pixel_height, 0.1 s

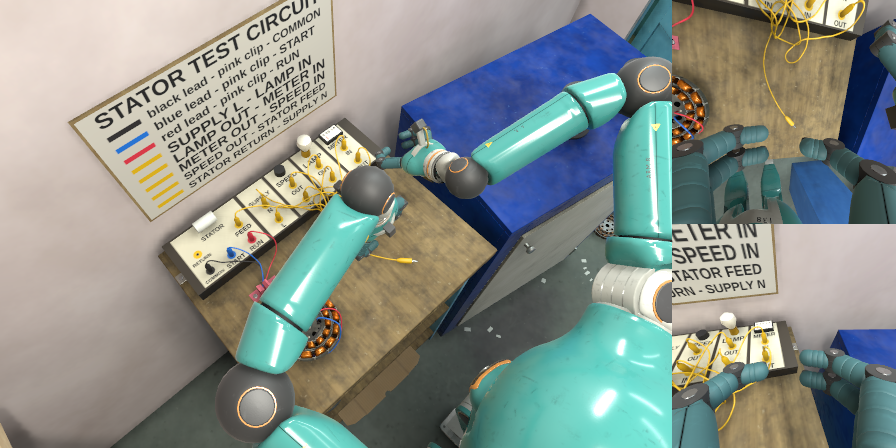R 97 795 608, -45 52 72, 84 -2 54, 29, tips 0 -24 129, 12 23 131, -12 23 131. L 55 762 382, 12 97 22, 72 -24 65, 29, tips 0 24 130, 12 -23 131, -12 -22 131. Base. Camera 942, -3 88 46, 100 3 0

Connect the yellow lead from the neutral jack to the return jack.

R411131148499512500501t500500500i500500500m500501500 L395233149490476496501t500499500i500500500m500500500 B500500500
